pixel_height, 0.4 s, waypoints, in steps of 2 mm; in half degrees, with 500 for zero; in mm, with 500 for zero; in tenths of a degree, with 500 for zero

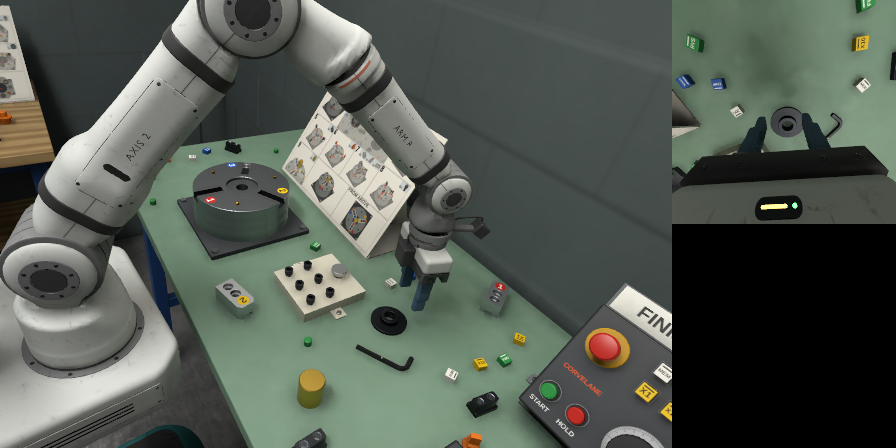R 205 545 583, 1 100 0, 23 0 -97, 51. Base. Camera 1474, 7 58 81, 99 -12 0

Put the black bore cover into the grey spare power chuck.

R400301456500501500500 B500500500
